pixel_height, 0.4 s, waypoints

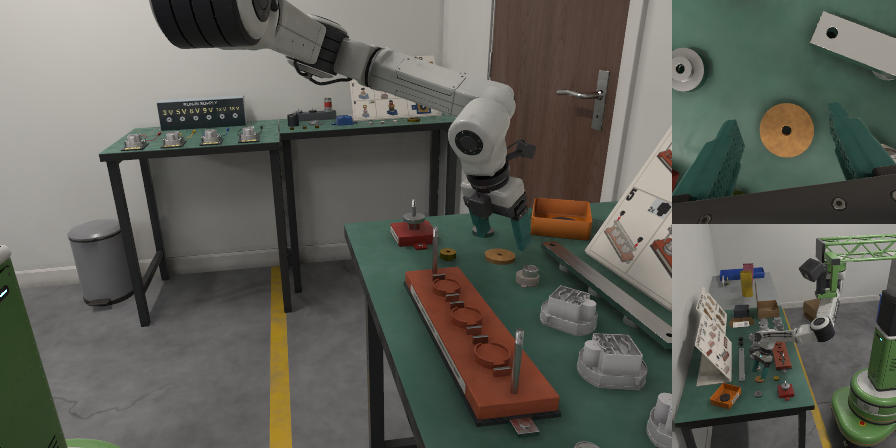R 287 364 857, 32 91 26, 63 0 -78, 73. Base. Camera 411, -2 36 93, 100 4 0

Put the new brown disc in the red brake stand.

R500248019500500500500 B500500500
